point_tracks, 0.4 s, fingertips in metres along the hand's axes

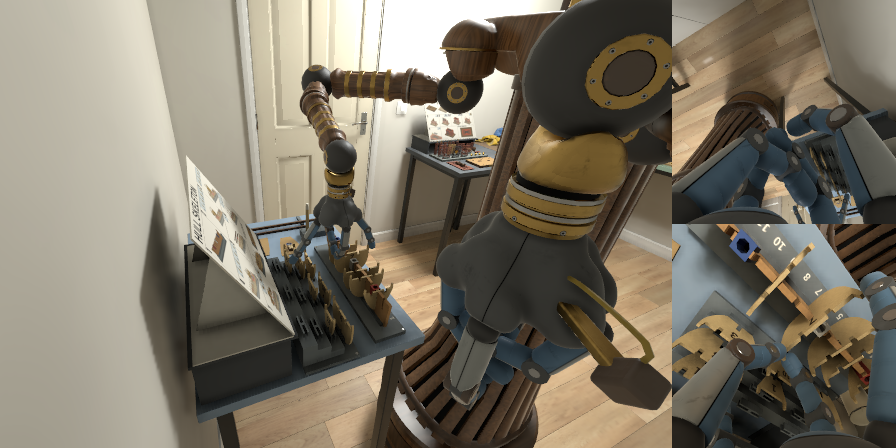R 0 81 926, -4 88 47, 40 45 -80, 0, tips 0 -10 177, 117 0 176, 0 9 178, -129 0 171. L 150 154 329, -3 87 49, -73 31 -61, 6, tips 0 18 169, -25 0 113, -1 -7 177, 15 0 151. Base. Camera 645, 4 -87 -49
0: (336.6, 214.0, 0.869)
1: (333.7, 249.3, 0.934)
2: (336.4, 252.9, 0.918)
3 thumb: (0.000, -0.010, 0.177)
4 index: (0.117, 0.000, 0.176)
5 middle: (0.000, 0.009, 0.178)
6 ring: (-0.129, 0.000, 0.171)
10: (517.0, 281.4, 0.270)
11: (475.2, 380.8, 0.321)
12: (486.6, 365.7, 0.337)
13 thumb: (0.000, 0.018, 0.169)
14 index: (-0.025, 0.000, 0.113)
15 middle: (-0.001, -0.007, 0.177)
16 ring: (0.015, 0.000, 0.151)
base: (0.000, 0.000, 0.000)

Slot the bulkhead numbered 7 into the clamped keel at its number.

0: (336.4, 217.3, 0.874)
1: (333.4, 252.2, 0.939)
2: (336.2, 255.8, 0.923)
3 thumb: (0.000, 0.004, 0.169)
4 index: (0.115, 0.000, 0.177)
5 middle: (0.001, -0.010, 0.166)
6 ring: (-0.129, 0.000, 0.170)
10: (517.0, 281.2, 0.270)
11: (475.8, 380.1, 0.322)
12: (486.2, 366.2, 0.336)
13 thumb: (0.000, 0.016, 0.165)
14 index: (-0.026, 0.000, 0.113)
15 middle: (0.000, -0.008, 0.177)
16 ring: (0.018, 0.000, 0.149)
